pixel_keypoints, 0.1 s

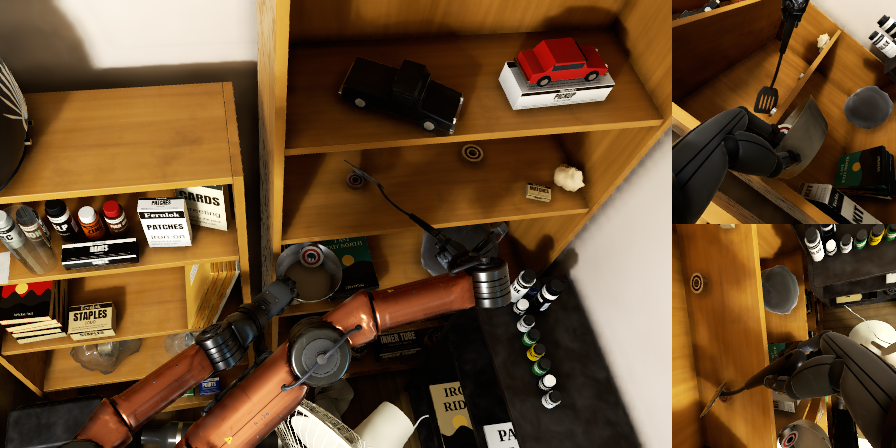R 200 24 1176, -53 -60 60, 38 46 80, 1, tips 15 32 105, 20 63 109, 5 28 76, -9 36 47. L -91 152 1248, 27 4 96, -57 81 12, 0, tips 13 -33 104, 18 -43 106, 3 -42 105, -10 -46 101. Camera 2214, 10 -52 -85

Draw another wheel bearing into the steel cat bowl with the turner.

R640583495596522496598527492t503519492i498481497m501498496r500500501 L435613499452613500459598499t502469483i498520490m501508496r500504498
